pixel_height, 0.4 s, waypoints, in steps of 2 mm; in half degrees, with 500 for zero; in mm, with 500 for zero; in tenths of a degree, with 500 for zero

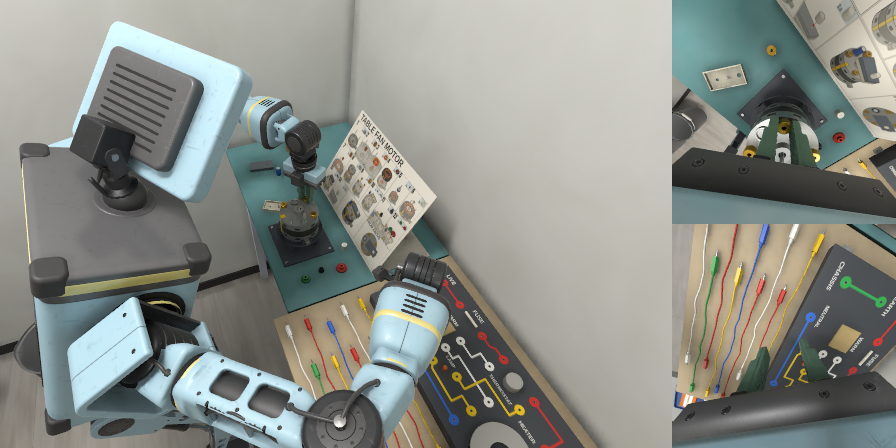R 167 782 389, 0 100 -1, 48 1 87, 42. L -67 804 816, 0 100 0, 85 0 -53, 17. Base. Camera 1794, 2 75 66, 100 -3 0

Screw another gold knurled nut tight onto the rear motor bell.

R403330506 L305196496500545499483
